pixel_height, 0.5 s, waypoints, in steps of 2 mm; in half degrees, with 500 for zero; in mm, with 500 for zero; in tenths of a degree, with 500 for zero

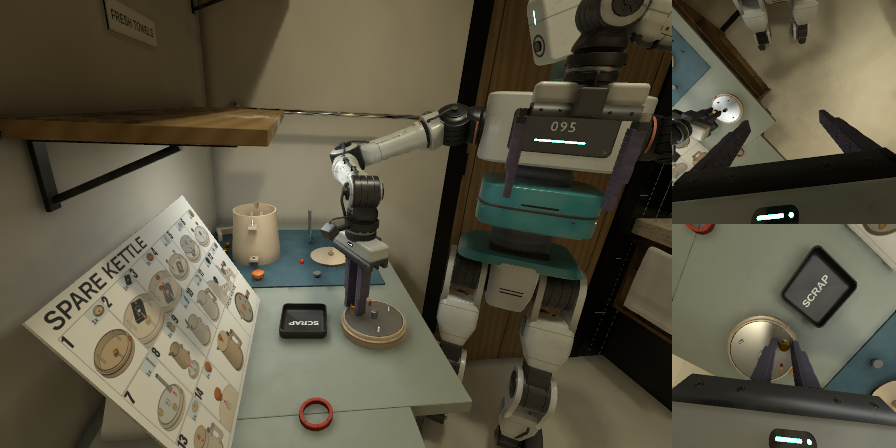R 61 416 608, 0 100 0, -53 0 85, 27. L 359 123 503, 0 100 0, 92 0 -40, 128. Base. Camera 1261, 2 35 94, 100 -5 0

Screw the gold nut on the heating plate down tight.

R354304423500498500473 L555195569 B500500500
